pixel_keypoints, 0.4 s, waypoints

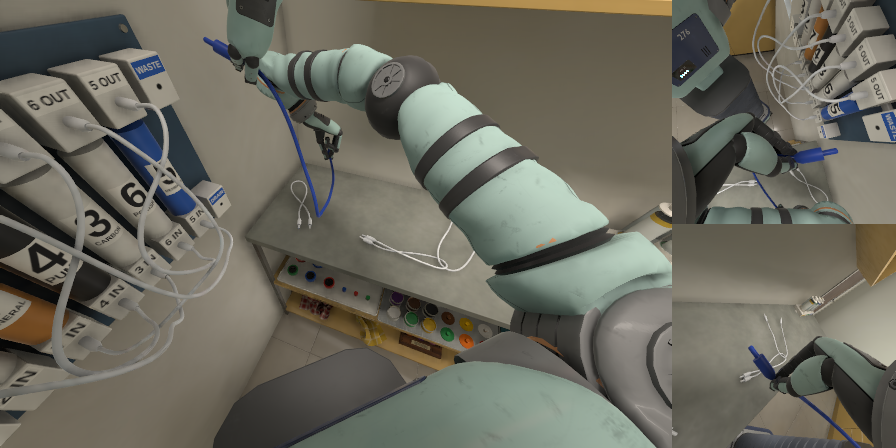R -19 -176 577, -1 68 73, 100 3 -1, 0, tips 13 35 105, 14 45 106, 6 38 52. L -121 -211 293, -41 -12 91, 10 -99 -9, 0, tips 10 -32 105, 18 -43 106, 4 -41 105. Base. Head -20 48. Camera 1491, 1 -65 -76

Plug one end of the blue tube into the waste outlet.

R490324503487398503495398503t501515495i503484494m500500500 L408149512406247508405271508t503489496i499509496m500503498 B500500500
